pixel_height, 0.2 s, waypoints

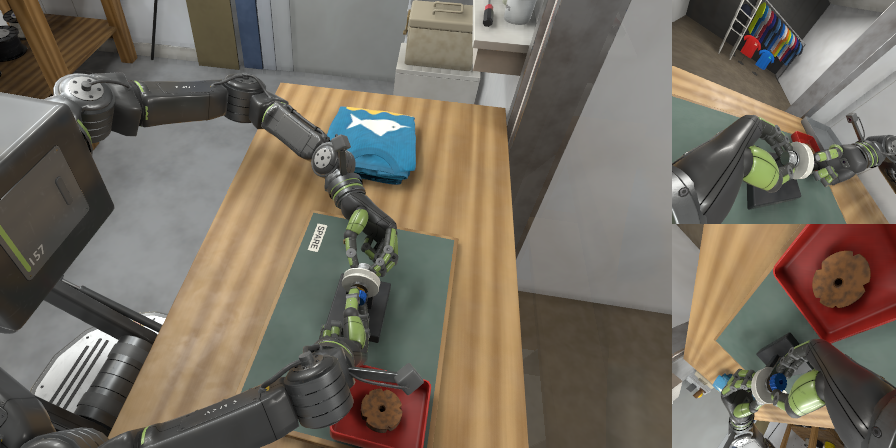R 35 650 428, 10 2 99, 16 99 -4, 25, tips 16 28 124, 24 69 125, 6 68 125, -10 43 55, -22 42 50. L 51 648 496, -26 24 -94, -97 -7 25, 15, tips 15 -33 123, 24 -62 125, 6 -62 124, -10 -43 56, -22 -42 51. Base. Camera 742, 1 74 67, 100 -1 0

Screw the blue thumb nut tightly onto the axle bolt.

R354300093470492407501t500499500i500501500m500500500r501499501l501500500 L365266094524500590486t501485495i498509497m500509497r500500500l501500500 B500500500
